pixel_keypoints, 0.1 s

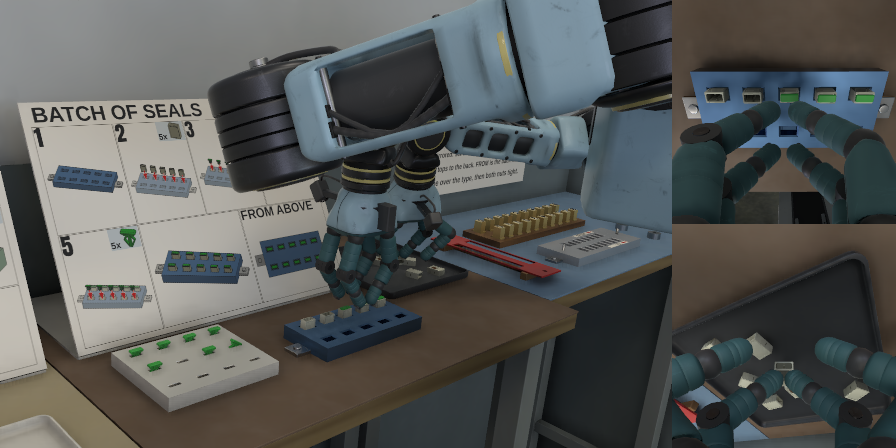R 104 53 1133, -6 86 51, -95 10 -29, 37, tips 19 -26 111, 19 27 111, -19 8 128, -19 -8 128. L 24 84 929, -8 96 28, 73 -13 67, 5, tips 19 11 131, 19 -10 131, -19 -10 131, -19 10 131. Base. Camera 394, 8 -96 -27

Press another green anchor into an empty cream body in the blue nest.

R586448487584541498562559483t500500500i500499499m500495498r500504498 L510456479510592482493599478t500500500i500500500m500500500r500500500 B500500500
